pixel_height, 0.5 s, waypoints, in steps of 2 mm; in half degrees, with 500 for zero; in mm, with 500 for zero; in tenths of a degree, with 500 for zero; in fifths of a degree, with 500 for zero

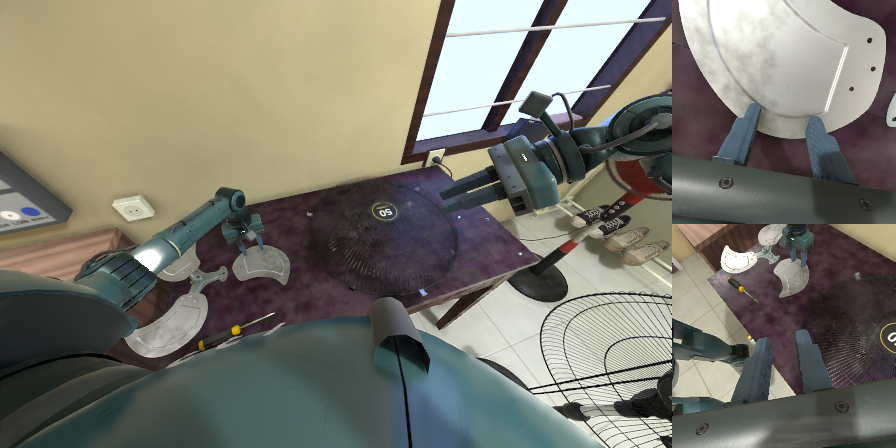R 188 257 281, -75 64 15, 19 0 98, 24. L -280 627 441, 4 100 -8, -90 0 -43, 44. Base. Head 11 49. Camera 1396, 0 75 66, 100 0 0

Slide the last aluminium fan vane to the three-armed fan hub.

R448198570 L253250378500500500501 B500500500 E500499
